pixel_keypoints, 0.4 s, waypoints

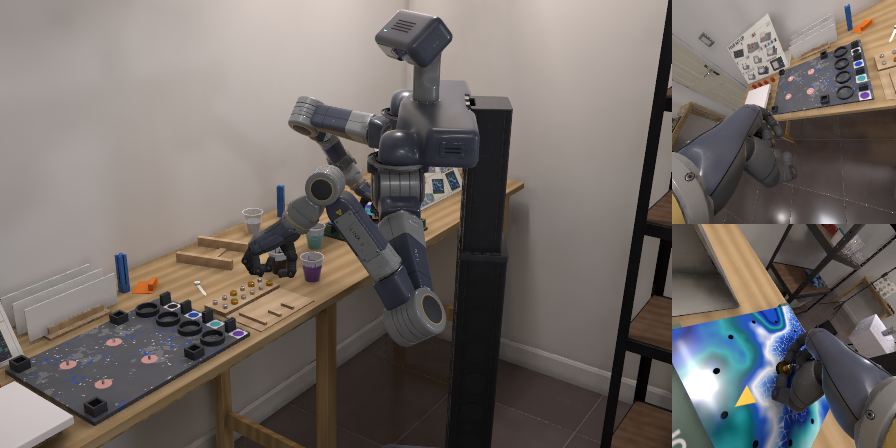R 127 -9 2481, 0 93 36, 99 4 -11, 11, tips 18 29 106, 18 64 108, 6 45 62, -10 43 56, -22 41 51. L -130 110 1533, 0 93 37, 99 4 -11, 15, tips 17 -26 107, 17 -68 108, 6 -44 74, -10 -40 66, -21 -39 60. Base. Camera 934, 0 -93 -36

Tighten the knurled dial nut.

R540442500534496495544493506t499496500i500505500m500499502r500499502l500499502 L432497500444581499424580500t500500500m500500499r500500500l500500500 B500500500
